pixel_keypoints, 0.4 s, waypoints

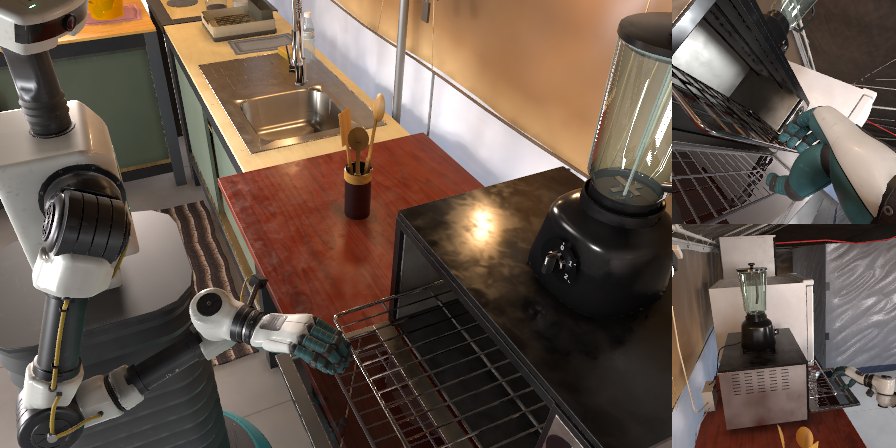R -3 229 937, 72 67 17, 59 -46 -67, 45, tips 15 17 124, 21 77 125, 4 77 125, -13 77 122, -27 80 110. Camera 886, 0 -79 -62

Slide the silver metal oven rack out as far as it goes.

R427631502470710496492691490t500500501i500500500m500500500l500500500
